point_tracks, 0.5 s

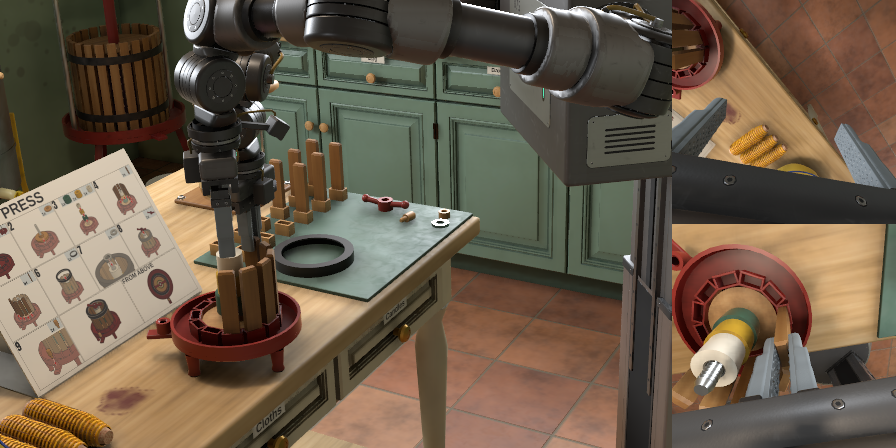R -141 29 1862, 6 92 39, 49 -37 79, 11. L -149 9 1511, 6 92 39, 12 38 -92, 110. Base. Camera 916, -6 -92 -39
0: (243.7, 173.1, 1.815)
1: (245.3, 244.2, 1.850)
2: (255.5, 237.1, 1.874)
10: (215.6, 145.2, 1.464)
11: (225.9, 248.7, 1.451)
12: (223.4, 211.5, 1.570)
base: (0.000, 0.000, 0.000)

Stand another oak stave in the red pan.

0: (244.0, 176.0, 1.817)
1: (241.6, 249.7, 1.843)
2: (259.4, 237.3, 1.885)
10: (215.7, 145.1, 1.464)
11: (226.0, 248.6, 1.451)
12: (223.5, 211.4, 1.570)
